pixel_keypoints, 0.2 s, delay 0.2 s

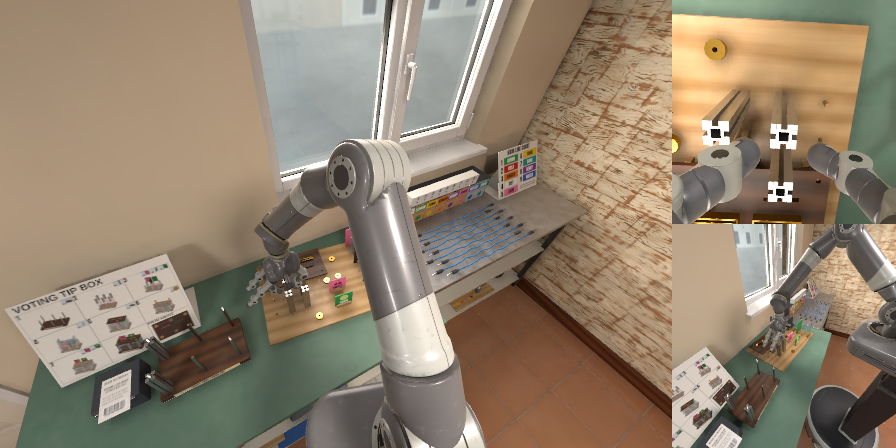R -169 216 910, 0 72 70, -94 24 -25, 34, tips 0 -30 176, 30 125 156, 0 28 178, -30 123 159. Base. Camera 963, 0 -71 -70

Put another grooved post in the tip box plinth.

R446562503459589504442598502t500501500i500500500m500500500r500501498
